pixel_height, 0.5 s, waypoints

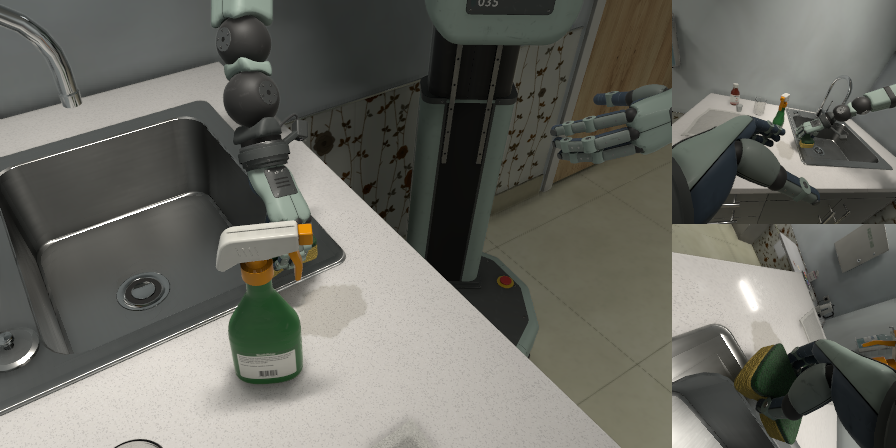R -72 563 585, -18 97 -14, 59 0 -80, 41, tips 13 7 104, 18 62 106, 3 60 105, -11 62 103. L 270 352 577, -63 44 64, 70 -4 72, 80, tips 13 7 104, 18 -86 105, 4 -86 105, -10 -87 102. Camera 788, 0 66 75, 100 0 0

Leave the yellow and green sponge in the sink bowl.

R270243225500493500485t499507500i500497500m500497499r500497499 L583116436500500500499t500500500i500500500m500500500r500499500
